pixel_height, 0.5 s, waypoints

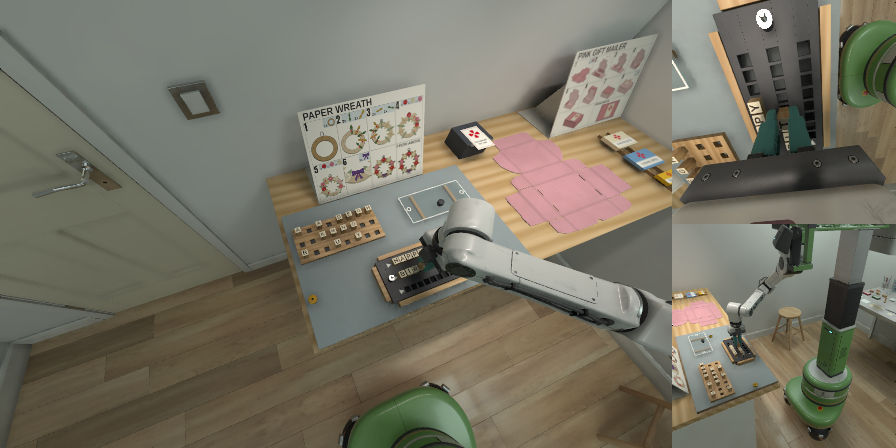R 248 586 204, 1 100 0, 34 0 -94, 17. Base. Head -20 61. Camera 670, 0 87 49, 100 0 0

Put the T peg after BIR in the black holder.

R425263075500500501493 B500500500 E501500
